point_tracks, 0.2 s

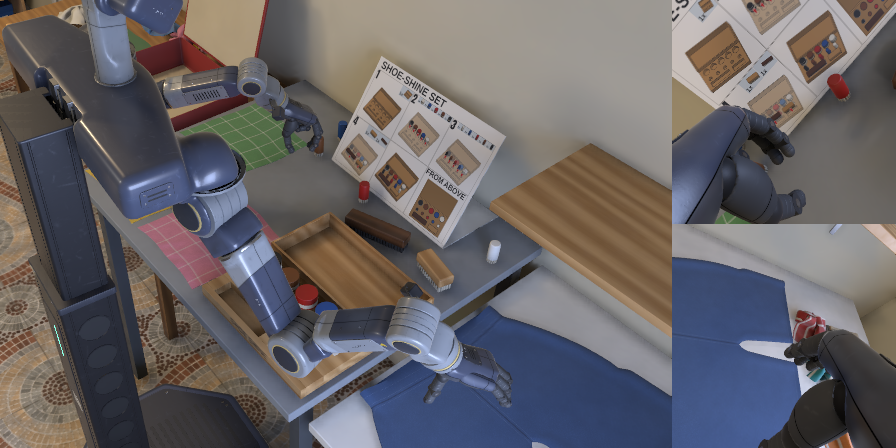R 212 279 1304, -4 74 67, 98 -10 16, 96, tips 15 -12 123, 21 106 124, 4 106 125, -13 107 122, -28 104 102. L -85 -189 1928, -4 74 67, -93 21 -30, 34, tips 15 -22 124, 23 -71 125, 6 -71 125, -10 -40 66, -22 -39 59. Base. Camera 1290, 4 -74 -67
0: (474.5, 345.7, 1.223)
1: (429.2, 396.2, 1.295)
2: (496.2, 387.1, 1.314)
3: (0.015, -0.012, 0.123)
4: (0.021, 0.106, 0.124)
5: (0.004, 0.106, 0.125)
6: (-0.013, 0.107, 0.122)
7: (-0.028, 0.104, 0.102)
10: (301.0, 104.1, 1.848)
11: (289.9, 147.6, 1.920)
12: (310.7, 143.5, 1.936)
13: (0.015, -0.022, 0.124)
14: (0.023, -0.071, 0.125)
15: (0.006, -0.071, 0.125)
16: (-0.010, -0.040, 0.066)
17: (-0.022, -0.039, 0.059)
base: (0.000, 0.000, 0.000)

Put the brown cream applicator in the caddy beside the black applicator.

0: (474.5, 345.9, 1.223)
1: (429.2, 396.4, 1.295)
2: (496.2, 387.2, 1.314)
10: (307.2, 93.6, 1.882)
11: (296.7, 137.3, 1.953)
12: (316.5, 132.2, 1.972)
17: (-0.021, -0.039, 0.059)
